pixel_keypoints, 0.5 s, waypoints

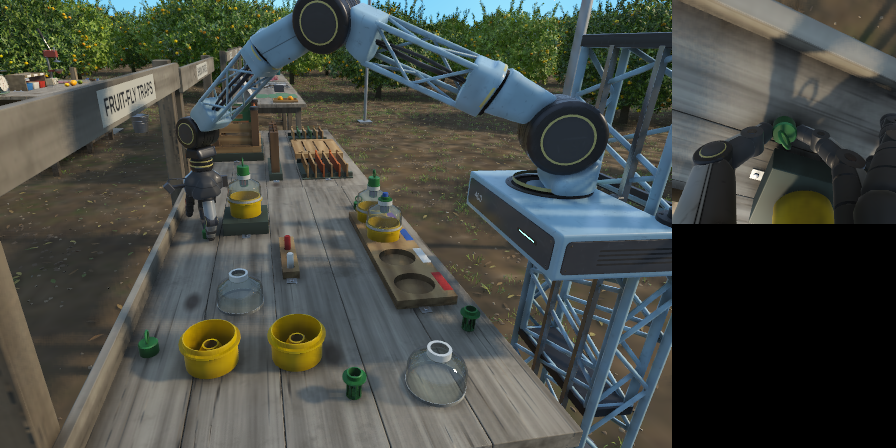R -363 15 1220, -2 92 39, -46 -36 82, 28, tips 0 -26 176, 30 122 159, 0 25 178, -30 123 158. Base. Camera 518, 1 -92 -39

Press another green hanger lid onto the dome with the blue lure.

R367434492372498498371492487t500533484i500485511m500453474r500484511
